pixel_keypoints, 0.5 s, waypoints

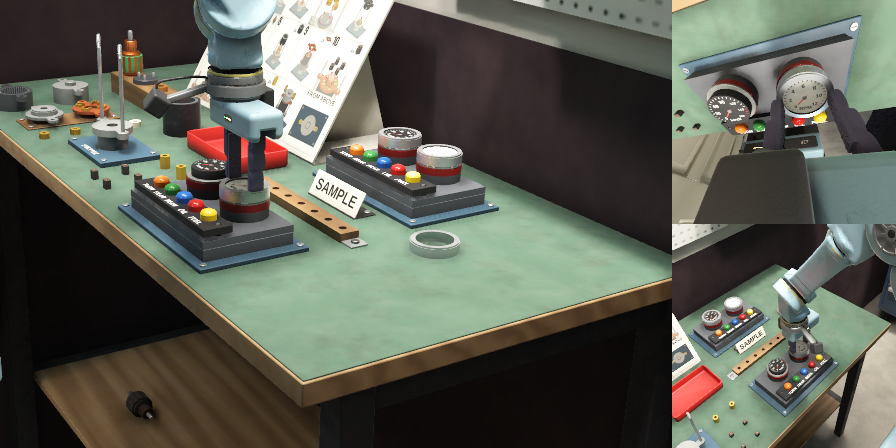R -118 -65 1312, -3 93 36, 53 32 -79, 44. Camera 496, 3 -93 -36

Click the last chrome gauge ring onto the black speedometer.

R400253497388393497413415497
